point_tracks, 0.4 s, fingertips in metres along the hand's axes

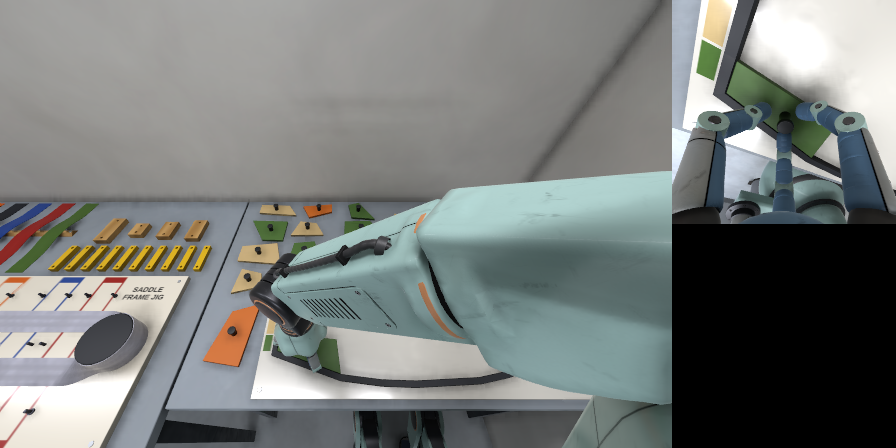R -63 264 484, 1 70 71, 100 0 -2, 31, tips 0 -24 147, 20 12 147, -20 12 147. Base. Head 0 46. Camera 562, 0 -70 -72
0: (298.7, 324.4, 0.398)
1: (294.1, 345.2, 0.485)
2: (317.4, 345.5, 0.484)
3 thumb: (0.000, -0.024, 0.147)
4 index: (0.020, 0.012, 0.147)
5 middle: (-0.020, 0.012, 0.147)
base: (0.000, 0.000, 0.000)
head: (0.001, 0.802)

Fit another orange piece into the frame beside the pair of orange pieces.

0: (290.5, 316.3, 0.377)
1: (287.0, 339.7, 0.463)
2: (311.8, 339.7, 0.463)
3 thumb: (0.000, -0.024, 0.146)
